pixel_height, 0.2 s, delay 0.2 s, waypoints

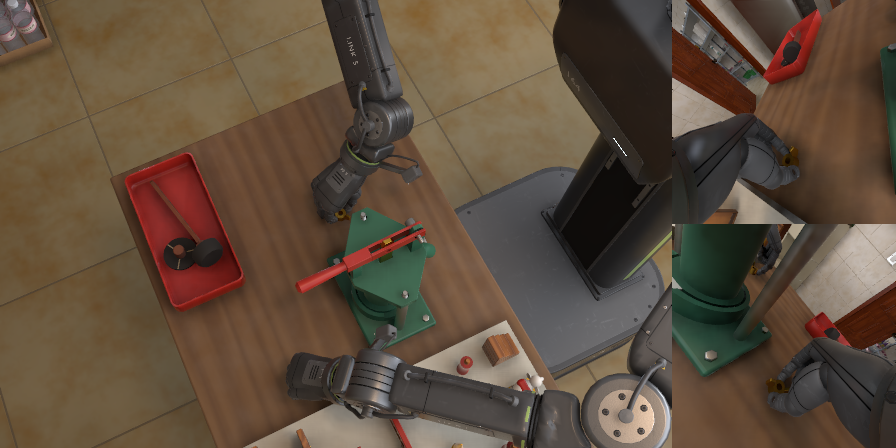R -24 1133 498, -1 100 1, -77 0 -63, 9, tips 13 22 104, 13 51 106, 6 36 62, -9 34 55, -18 33 50. L -62 1133 230, 0 100 0, 95 0 -31, 7, tips 13 -26 105, 13 -54 105, 5 -37 62, -9 -34 56, -18 -32 50. Base. Camera 1148, -2 92 39, 100 3 0

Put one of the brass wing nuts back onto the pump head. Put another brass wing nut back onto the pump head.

R338213015500500500491t501507498i501491498m500500498r500500500l500500499 L313377015500500500493t500491497i501509497m500500498r500500498l501500498 B500500500
